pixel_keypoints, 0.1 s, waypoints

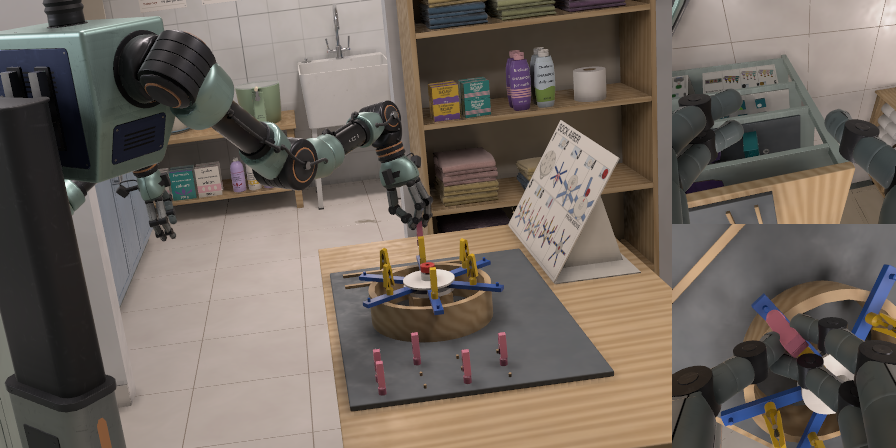R 171 -3 2000, 34 92 17, 75 -16 -64, 0, tips 0 -7 144, 12 12 148, -12 -4 141. L -389 5 2179, 27 84 47, 2 -49 87, 54, tips 0 36 145, 12 -35 147, -12 -35 146. Base. Camera 789, -12 -95 -30

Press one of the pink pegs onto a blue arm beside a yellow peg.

R558435504574512505582510505t500525485i500466480m500489493 L316436500337491498331512501t500500500i500500500m500500500 B500500500
